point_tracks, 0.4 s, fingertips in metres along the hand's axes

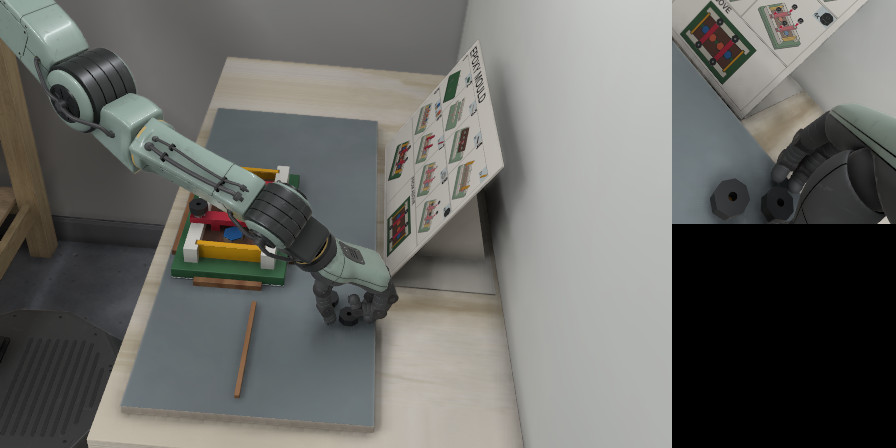R 21 137 1176, -7 77 64, 96 -13 25, 41, tips 20 26 149, 31 85 150, 8 86 150, -13 48 80. Base. Camera 892, 7 -77 -64
0: (355.3, 253.8, 1.100)
1: (330.0, 313.6, 1.169)
2: (367.1, 307.6, 1.184)
3 thumb: (0.020, 0.026, 0.149)
4 index: (0.031, 0.085, 0.150)
5 middle: (0.008, 0.086, 0.150)
6 ring: (-0.013, 0.048, 0.080)
base: (0.000, 0.000, 0.000)

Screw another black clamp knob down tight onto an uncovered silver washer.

0: (355.0, 255.9, 1.102)
1: (338.8, 314.2, 1.175)
2: (358.3, 311.0, 1.183)
3 thumb: (0.020, 0.034, 0.149)
4 index: (0.031, 0.075, 0.150)
5 middle: (0.008, 0.076, 0.150)
6 ring: (-0.013, 0.049, 0.080)
base: (0.000, 0.000, -0.001)
